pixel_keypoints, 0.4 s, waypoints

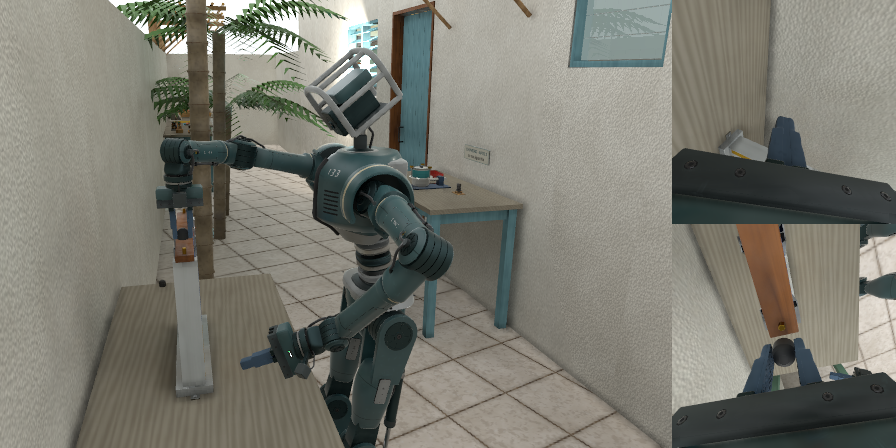R -389 24 1385, 0 96 27, 96 -7 25, 26. L -200 312 1224, -94 33 8, -34 -91 -25, 0. Base. Camera 865, 0 -96 -27

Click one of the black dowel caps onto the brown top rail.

R344452515344521517351520512 L460681500 B500500500
